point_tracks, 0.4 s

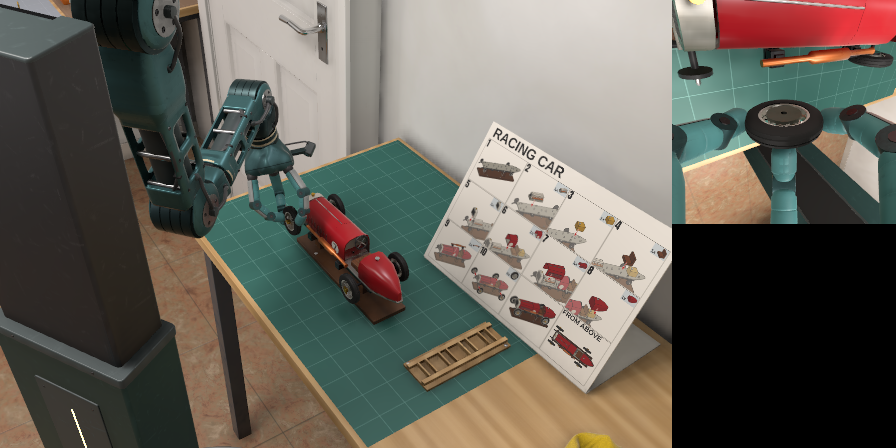R -102 -7 1421, 21 97 13, -1 13 -99, 35, tips 0 -38 152, 33 19 152, -1 1 140. Base. Camera 997, -2 -78 -62
0: (267.0, 157.4, 1.406)
1: (282.2, 217.5, 1.449)
2: (279.8, 221.3, 1.394)
3: (0.000, -0.038, 0.152)
4: (0.033, 0.019, 0.152)
5: (-0.001, 0.001, 0.140)
base: (0.000, 0.000, 0.000)

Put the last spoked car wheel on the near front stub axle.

0: (253.7, 160.7, 1.464)
1: (272.0, 217.4, 1.503)
2: (269.3, 221.0, 1.463)
3: (0.000, -0.008, 0.140)
4: (-0.004, -0.002, 0.133)
